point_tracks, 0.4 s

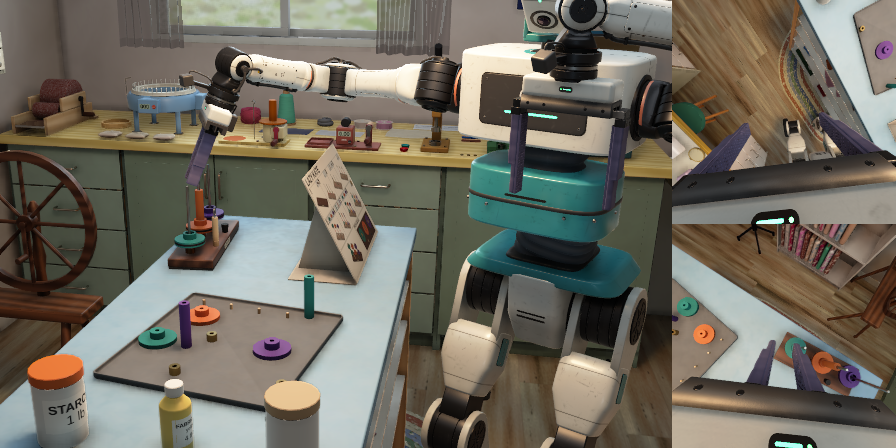R -311 -102 1695, -37 90 21, -26 -32 91, 32. L 327 -47 1138, -1 95 32, -81 -19 55, 128. Base. Camera 1419, 1 -95 -32
0: (210.4, 124.4, 1.669)
1: (192.7, 179.2, 1.671)
2: (190.6, 172.8, 1.718)
10: (568.6, 108.9, 1.100)
11: (512.4, 182.4, 1.179)
12: (611.1, 199.9, 1.097)
base: (0.000, 0.000, 0.000)

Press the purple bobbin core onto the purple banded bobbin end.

0: (208.8, 144.6, 1.586)
1: (190.1, 202.2, 1.587)
2: (188.1, 195.0, 1.634)
10: (568.6, 109.1, 1.100)
11: (512.3, 182.5, 1.179)
12: (611.0, 200.1, 1.097)
